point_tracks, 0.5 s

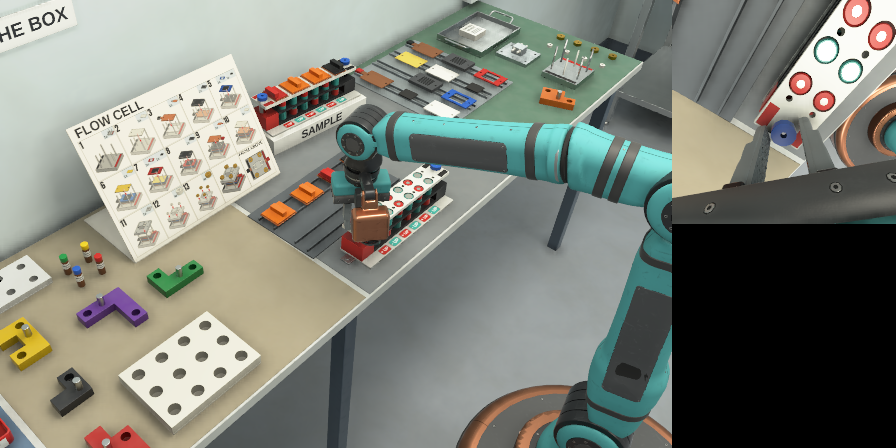R 45 -4 1387, -3 73 68, 99 -6 12, 33. Camera 1030, 3 -73 -68
0: (360.2, 175.8, 1.306)
1: (344.1, 222.1, 1.384)
2: (369.3, 220.5, 1.390)

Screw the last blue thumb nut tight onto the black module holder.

0: (360.1, 175.6, 1.305)
1: (347.6, 227.0, 1.373)
2: (365.8, 215.6, 1.400)
